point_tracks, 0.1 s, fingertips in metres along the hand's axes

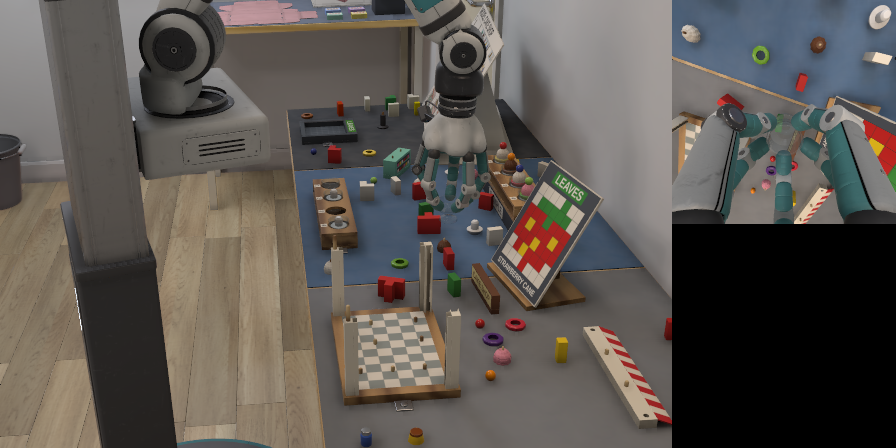R 187 -42 1520, -3 91 42, 87 23 -44, 34, tips 0 -26 146, 25 -8 146, 15 20 146, -14 19 146, -22 -8 146. Base. Camera 756, -3 -91 -42
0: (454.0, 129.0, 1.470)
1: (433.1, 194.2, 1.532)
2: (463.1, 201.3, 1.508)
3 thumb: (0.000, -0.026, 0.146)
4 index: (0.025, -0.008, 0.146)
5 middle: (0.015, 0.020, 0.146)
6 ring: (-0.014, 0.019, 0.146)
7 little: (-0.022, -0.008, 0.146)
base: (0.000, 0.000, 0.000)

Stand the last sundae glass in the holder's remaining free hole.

0: (435.5, 144.9, 1.474)
1: (419.4, 210.3, 1.533)
2: (440.9, 215.7, 1.516)
3 thumb: (0.000, -0.019, 0.143)
4 index: (0.015, -0.005, 0.141)
5 middle: (0.009, 0.011, 0.141)
6 ring: (-0.008, 0.011, 0.141)
7 little: (-0.012, -0.005, 0.141)
